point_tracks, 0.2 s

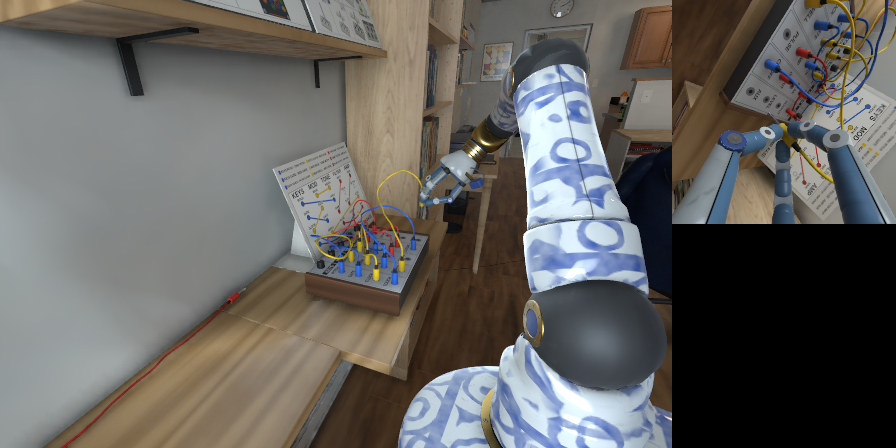R 240 -67 861, -61 69 39, -75 -66 -2, 10, tips 0 -10 146, 13 6 146, -14 6 146. Base. Camera 459, -4 -92 -39
0: (459.6, 163.7, 0.814)
1: (429.3, 201.5, 0.861)
2: (420.9, 194.0, 0.861)
3: (0.000, -0.010, 0.146)
4: (0.013, 0.006, 0.146)
5: (-0.014, 0.006, 0.146)
base: (0.000, 0.000, 0.000)

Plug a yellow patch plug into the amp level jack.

0: (444.3, 171.4, 0.828)
1: (413.1, 205.7, 0.880)
2: (407.8, 200.8, 0.878)
3: (0.000, -0.009, 0.145)
4: (0.009, 0.006, 0.145)
5: (-0.010, 0.005, 0.144)
